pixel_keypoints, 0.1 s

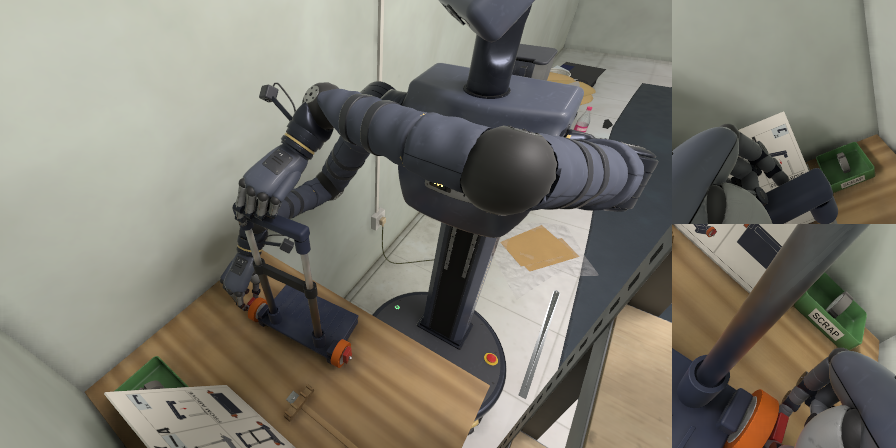R -216 197 913, 7 73 68, -52 61 -60, 9, tips 15 30 124, 16 62 125, 7 45 63, -10 42 56, -22 41 51. L -146 -20 644, -30 68 67, 55 -45 70, 25, tips 15 -19 124, 15 -74 126, 6 -44 71, -10 -40 63, -22 -40 56. Base. Camera 1545, -6 -73 -68

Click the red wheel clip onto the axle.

R403569502417610499412618504t504532486i506469485m500500500r500500500l500500500 L429402500428473503408491497t500502500i500498500m500500502r500500501l500500502 B500500500
